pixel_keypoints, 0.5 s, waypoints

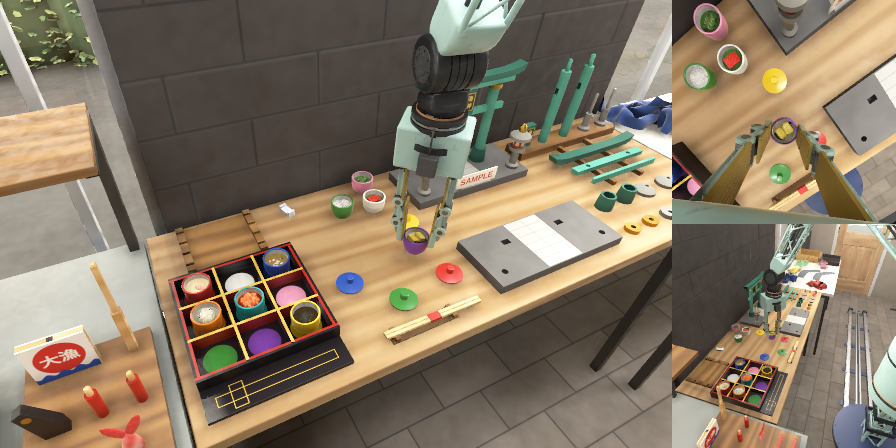R 162 12 892, -2 75 66, 95 23 -23, 49. Base. Camera 1468, 1 -75 -66

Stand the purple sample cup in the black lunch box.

R553432409531506417564518417 B500500500
